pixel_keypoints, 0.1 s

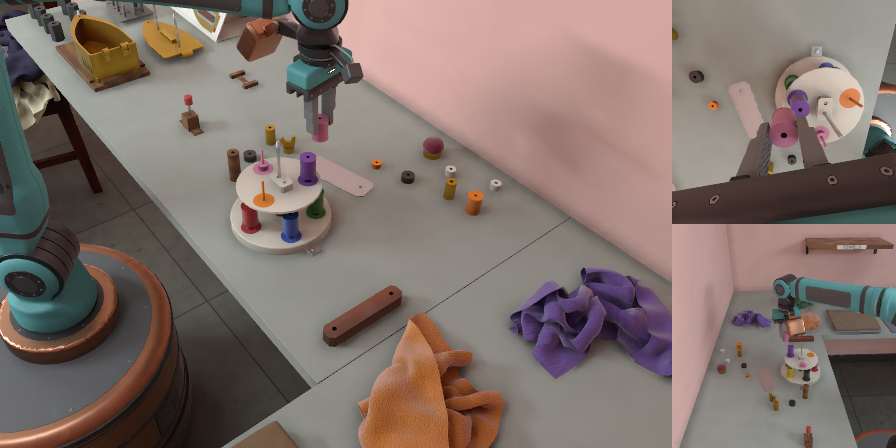R -28 -175 1071, -2 73 69, -64 52 -56, 29. Base. Camera 817, 3 -73 -69

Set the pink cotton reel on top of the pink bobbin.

R435244507442334499435341514 B500500500
